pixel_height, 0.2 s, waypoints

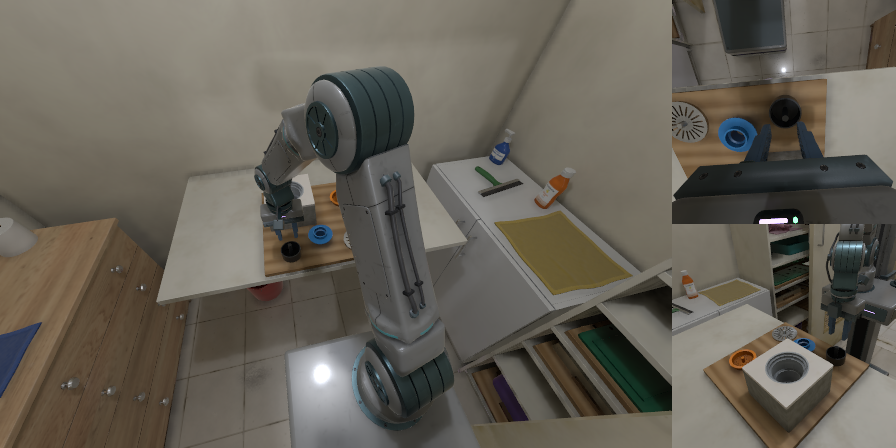R -147 588 463, 0 100 0, -98 0 -22, 36. Camera 718, 0 76 65, 100 0 0

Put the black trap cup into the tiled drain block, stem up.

R287236118500500500500
